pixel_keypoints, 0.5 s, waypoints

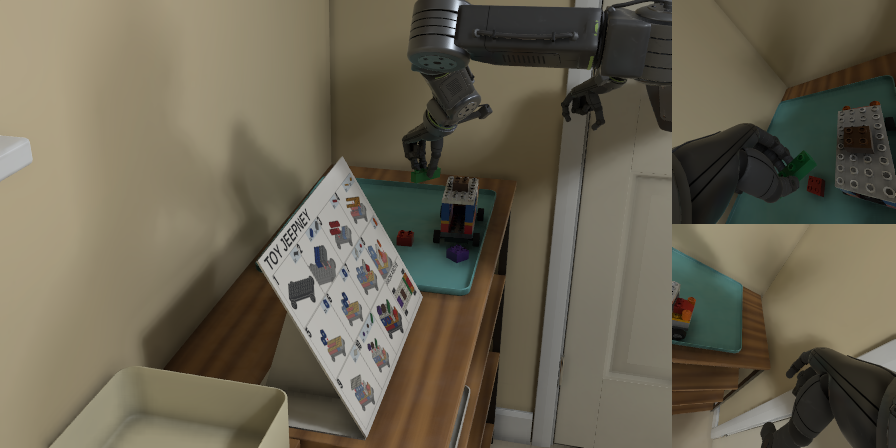R 531 -217 1902, 1 91 41, -58 -33 75, 40, tips 13 3 97, 13 75 98, 5 37 62, -8 34 55, -18 33 50. L 178 -107 1734, 1 91 41, 54 34 -77, 11, tips 13 -28 104, 20 -52 105, 5 -52 105, -8 -35 48, -18 -34 44. Base. Camera 1570, -1 -91 -41

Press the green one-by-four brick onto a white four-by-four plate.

R748269500752354501733346499t501500500i501500500m500500500r500500501l500500500 L617316540616403541614398537t501491498i499504499m500505498r500500500l500500500 B500500500
